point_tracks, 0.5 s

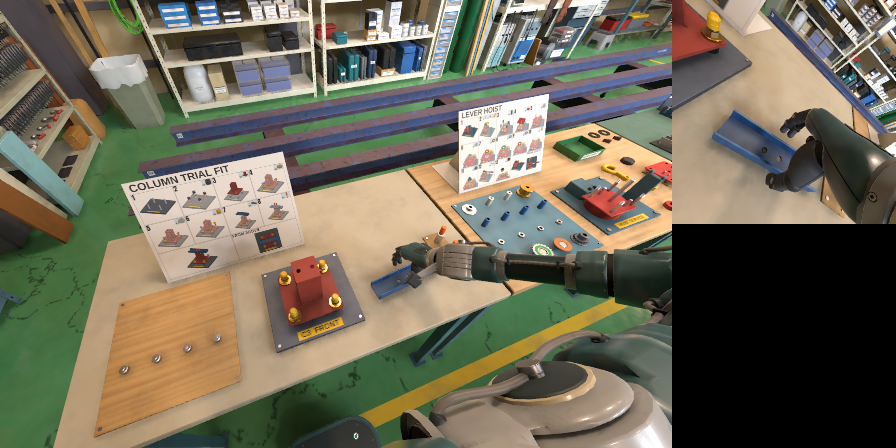R 203 140 746, 0 65 76, -44 -68 59, 68, tips 15 5 124, 23 89 126, 6 88 125, -10 40 66, -21 39 60. Base. Head -20 49. Camera 1557, 0 -65 -76
0: (414.7, 247.4, 0.655)
1: (414.4, 283.9, 0.721)
2: (396.2, 259.8, 0.772)
3: (0.015, 0.005, 0.124)
4: (0.023, 0.089, 0.126)
5: (0.006, 0.088, 0.125)
6: (-0.010, 0.040, 0.066)
7: (-0.021, 0.039, 0.060)
base: (0.000, 0.000, 0.000)
head: (-0.349, 0.859)

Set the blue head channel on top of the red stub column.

0: (412.8, 252.3, 0.672)
1: (412.8, 287.6, 0.737)
2: (395.0, 263.6, 0.789)
3: (0.015, 0.006, 0.124)
7: (-0.021, 0.039, 0.059)
